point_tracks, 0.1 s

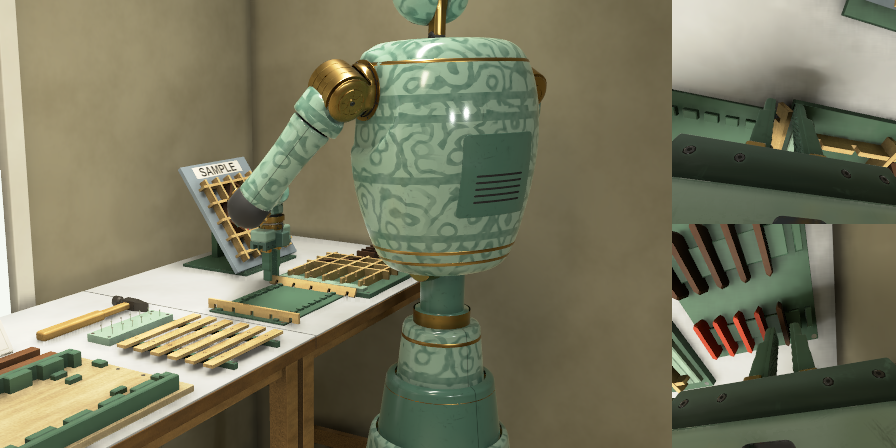R 215 43 2452, 0 98 19, 50 -16 85, 16. L -161 126 2164, 0 98 20, 50 -17 85, 21. Base. Camera 569, 0 -98 -20
0: (411.9, 196.4, 2.429)
1: (408.4, 239.6, 2.437)
2: (413.9, 237.3, 2.467)
10: (269.7, 226.3, 2.140)
11: (275.0, 271.7, 2.182)
12: (265.7, 275.4, 2.147)
base: (0.000, 0.000, 0.000)

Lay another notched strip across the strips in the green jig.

0: (411.9, 196.4, 2.429)
1: (408.4, 239.5, 2.437)
2: (413.9, 237.3, 2.467)
10: (269.0, 226.0, 2.137)
11: (274.3, 271.4, 2.179)
12: (265.0, 275.1, 2.144)
